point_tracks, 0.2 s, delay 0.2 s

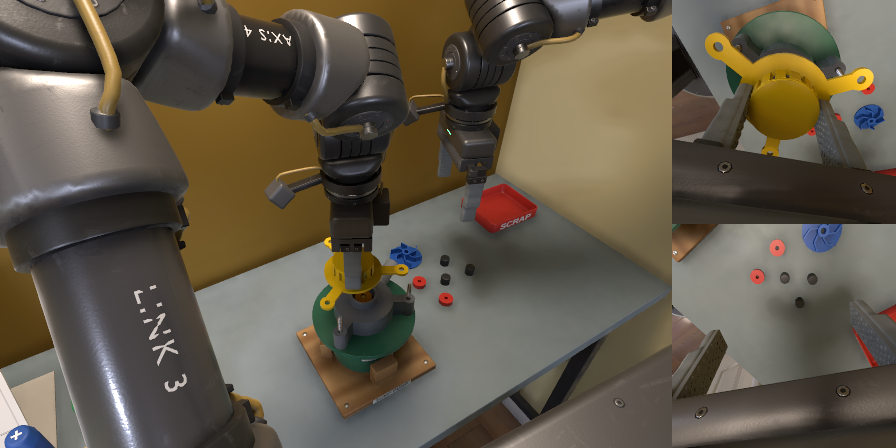R 192 -54 689, 4 76 65, -10 -64 76, 110. L 23 52 581, 4 76 65, 3 -65 76, 55. Camera 1432, -4 -76 -65
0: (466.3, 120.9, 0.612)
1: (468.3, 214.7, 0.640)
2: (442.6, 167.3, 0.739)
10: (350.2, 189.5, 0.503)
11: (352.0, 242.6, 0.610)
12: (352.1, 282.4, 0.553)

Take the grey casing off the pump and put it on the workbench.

0: (426.7, 145.8, 0.565)
1: (388.3, 236.2, 0.611)
2: (446.0, 198.2, 0.674)
10: (265.2, 191.6, 0.494)
11: (281.6, 247.6, 0.596)
12: (275.3, 283.2, 0.546)
